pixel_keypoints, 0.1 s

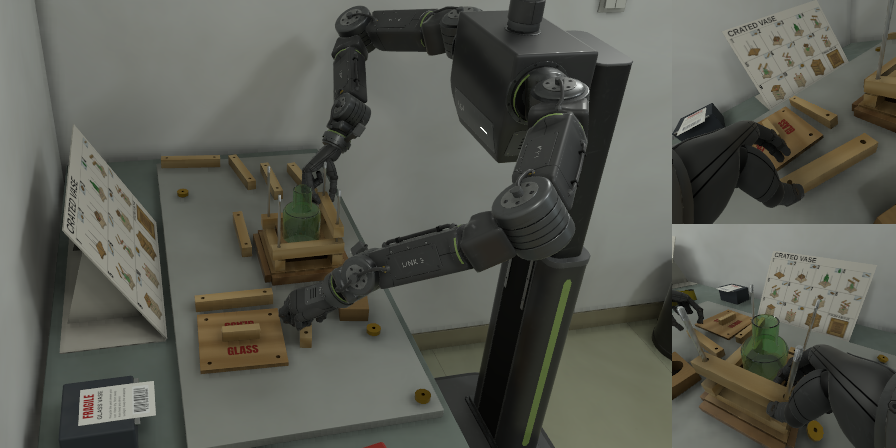R -28 -56 1633, 17 98 5, -96 17 -20, 17, tips 13 22 104, 21 52 105, 5 52 105, -8 36 47, -18 35 43. L -55 172 1375, -6 60 80, 100 2 6, 36, tips 12 -15 105, 20 -64 105, 6 -64 106, -8 -34 56, -18 -33 50. Base. Camera 1788, 5 -85 -53

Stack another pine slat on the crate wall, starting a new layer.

R477390506491469505481472506t504519494i498490496m500492496r500500500l501500500 L471585500484638500456637500t500500500l500500499 B500500500
